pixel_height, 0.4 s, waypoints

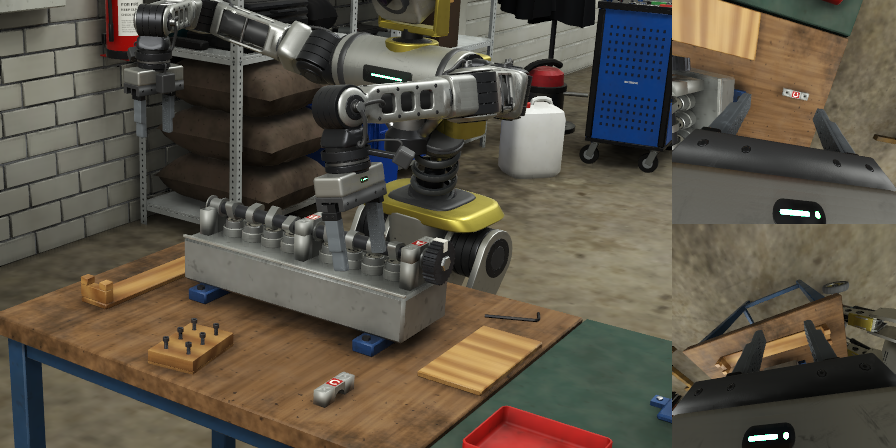R -335 512 2100, 0 100 0, 66 0 75, 54. L 53 529 1471, 17 98 -11, -56 0 -83, 88. Base. Camera 738, 1 31 95, 100 -4 0

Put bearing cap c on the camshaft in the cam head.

R153128226499499500500 L358253207500500500500 B545500499
